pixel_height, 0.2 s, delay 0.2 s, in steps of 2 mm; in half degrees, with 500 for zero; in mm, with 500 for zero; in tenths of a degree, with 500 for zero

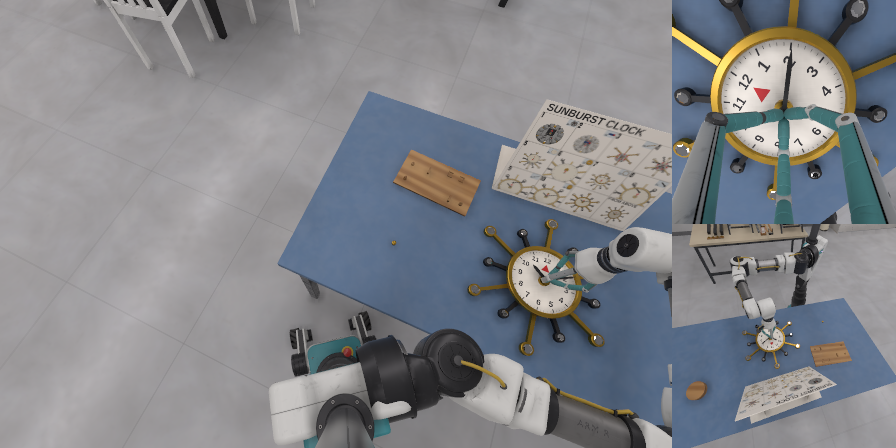R 608 875 171, 0 100 0, -31 0 -95, 2, tips 0 -7 198, 7 3 198, -7 4 198. Base. Camera 1755, 0 93 36, 100 0 0

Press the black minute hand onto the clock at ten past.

R547279433500500500498t500501500i495499499m504498499 B500500500
